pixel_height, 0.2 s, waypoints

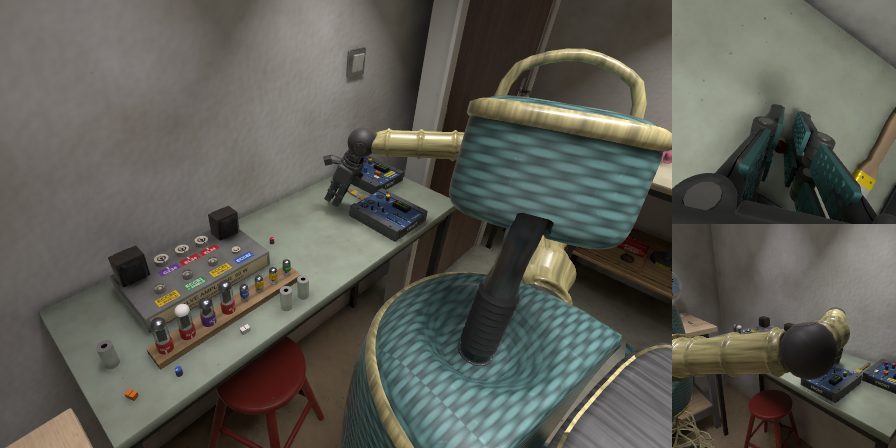R 27 700 1118, -32 94 15, 44 0 90, 13. Base. Camera 741, 3 59 81, 100 -5 0

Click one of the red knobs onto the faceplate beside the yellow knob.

R341189075500516500487 B500500500
